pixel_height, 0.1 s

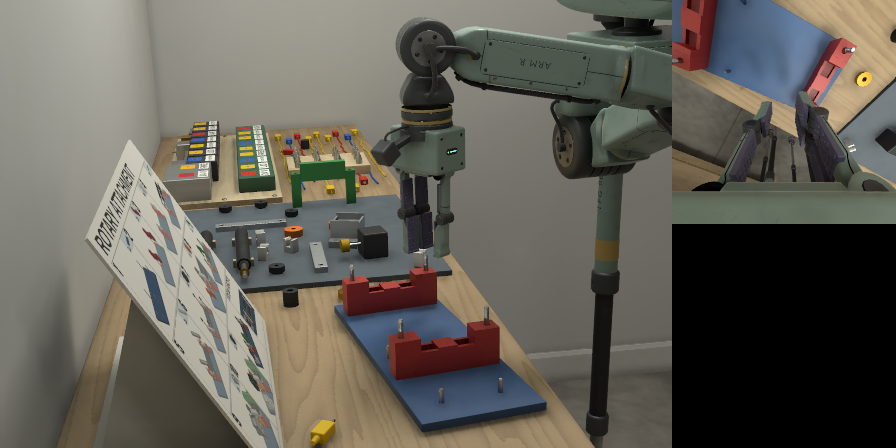R 103 367 1139, 0 100 -1, -63 1 78, 30. Base. Camera 483, -1 29 96, 100 5 0

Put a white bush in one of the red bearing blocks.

R424226116501482500500
